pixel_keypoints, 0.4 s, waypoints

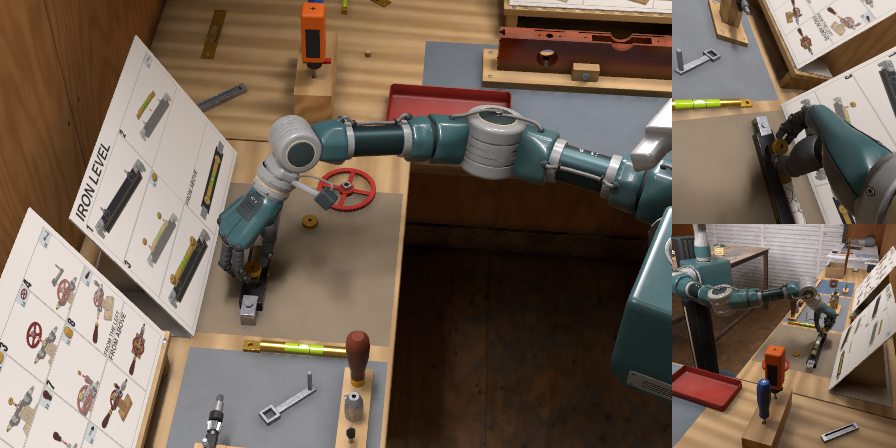R -133 67 1791, 1 68 74, -78 47 -42, 21, tips 16 29 125, 24 66 125, 5 65 125, -9 40 61, -21 40 54. Base. Camera 1426, -1 -68 -74

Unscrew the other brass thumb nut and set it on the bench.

R413485500433560495402563504t499496500i500505500m500506500r500500501l500500501 B500500500
